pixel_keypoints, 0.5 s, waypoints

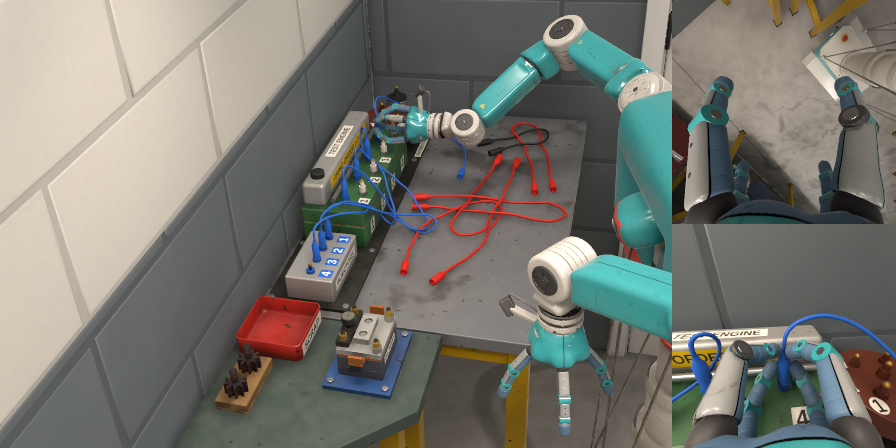R 103 -238 2028, -91 -10 40, 37 22 90, 17, tips 0 -13 121, 11 0 121, 0 17 123, -17 0 122. L 312 235 1224, 9 83 55, 4 -56 83, 126, tips 0 73 123, 73 0 123, 0 -73 123, -73 0 123. Base. Camera 1881, -9 -83 -55

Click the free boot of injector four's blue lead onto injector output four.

R613340483561332480569346489t500488503i514500502m500508501r491500501 L721650500
